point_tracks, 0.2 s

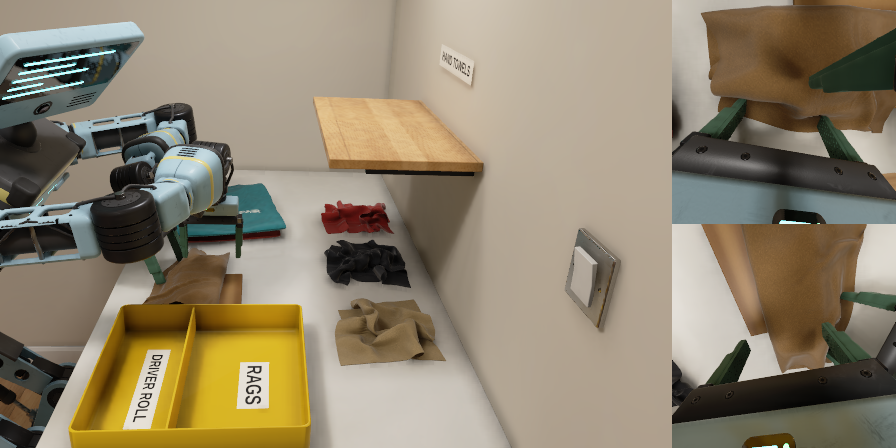R -267 59 1312, -6 91 41, -99 -1 -12, 101. L -367 94 1350, 28 90 34, -18 40 -90, 100. Base. Camera 661, 5 -92 -40
0: (209.8, 198.5, 1.263)
1: (239.4, 250.5, 1.319)
2: (182.3, 250.0, 1.304)
10: (148.4, 216.8, 1.310)
11: (157.5, 278.5, 1.296)
12: (180.4, 253.7, 1.404)
base: (0.000, 0.000, 0.000)

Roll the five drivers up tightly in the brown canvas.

0: (209.8, 198.6, 1.263)
1: (239.4, 250.6, 1.319)
2: (182.4, 250.1, 1.304)
10: (148.5, 218.2, 1.310)
11: (157.6, 279.9, 1.298)
12: (180.5, 254.7, 1.405)
